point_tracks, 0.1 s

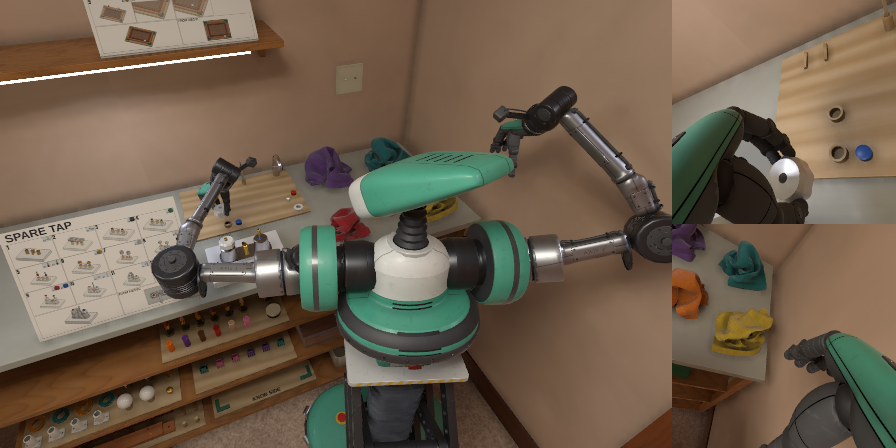R 433 -166 1005, 0 76 66, -5 -65 75, 96, tips 15 -12 123, 21 106 124, 4 106 125, -13 107 122, -28 104 102. L -373 -51 1257, -1 76 65, 76 43 -49, 39, tips 15 -18 124, 24 -71 125, 6 -72 125, -10 -42 56, -22 -42 51. Base. Camera 920, 0 -75 -66
0: (516.2, 115.7, 0.927)
1: (510.8, 171.4, 0.962)
2: (494.0, 147.7, 1.049)
3: (0.015, -0.012, 0.123)
4: (0.021, 0.106, 0.124)
5: (0.004, 0.106, 0.125)
6: (-0.013, 0.107, 0.122)
7: (-0.028, 0.104, 0.102)
10: (212.5, 176.3, 1.179)
11: (225.6, 211.0, 1.243)
12: (214.3, 203.6, 1.271)
13: (0.015, -0.018, 0.124)
14: (0.024, -0.071, 0.125)
15: (0.006, -0.072, 0.125)
16: (-0.010, -0.042, 0.056)
17: (-0.022, -0.042, 0.051)
base: (0.000, 0.000, 0.000)

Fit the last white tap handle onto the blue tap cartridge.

0: (516.3, 115.7, 0.927)
1: (510.8, 171.5, 0.962)
2: (494.1, 147.7, 1.049)
10: (221.1, 174.7, 1.148)
11: (231.3, 210.3, 1.212)
12: (225.9, 203.0, 1.240)
13: (0.016, -0.036, 0.120)
14: (0.023, -0.063, 0.124)
15: (0.006, -0.064, 0.123)
17: (-0.021, -0.042, 0.051)
base: (0.000, 0.000, 0.001)
